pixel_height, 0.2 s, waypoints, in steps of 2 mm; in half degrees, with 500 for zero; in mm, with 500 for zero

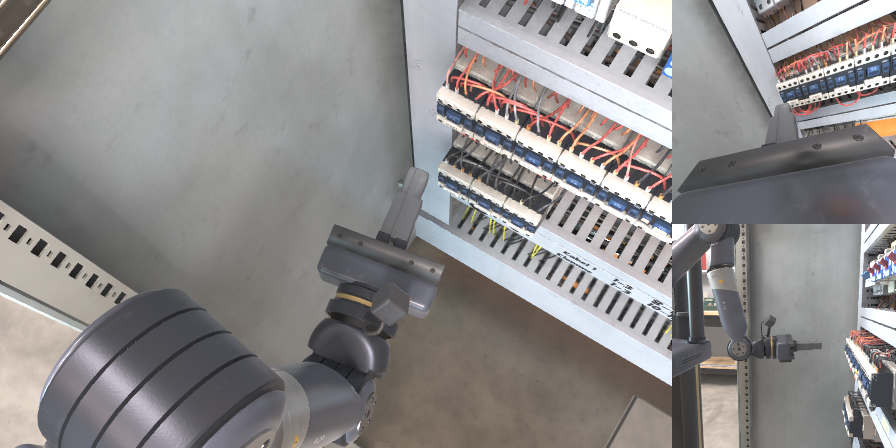R -10 709 292, 38 -2 93, 92 9 -38, 0. Camera 1598, -12 94 33, 99 12 0

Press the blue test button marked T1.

R419172445514497485500
